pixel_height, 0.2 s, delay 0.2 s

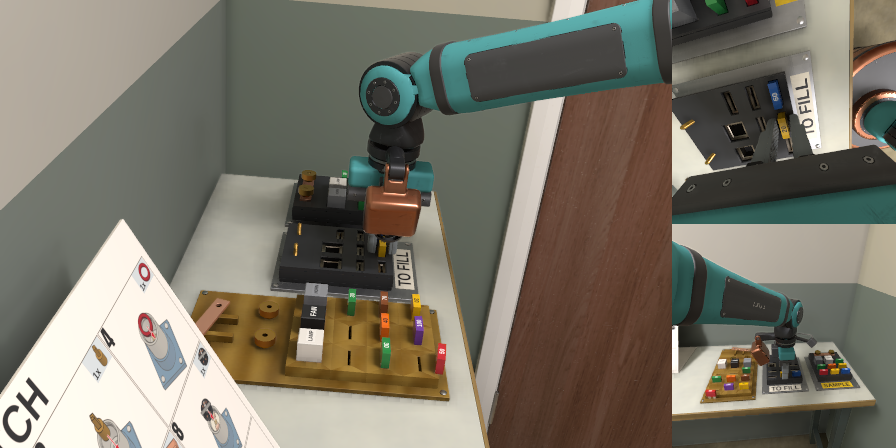R 101 478 867, 0 100 0, 100 0 -4, 18. Camera 521, 3 46 89, 100 -7 0

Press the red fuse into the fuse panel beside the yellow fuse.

R391234075500502500500
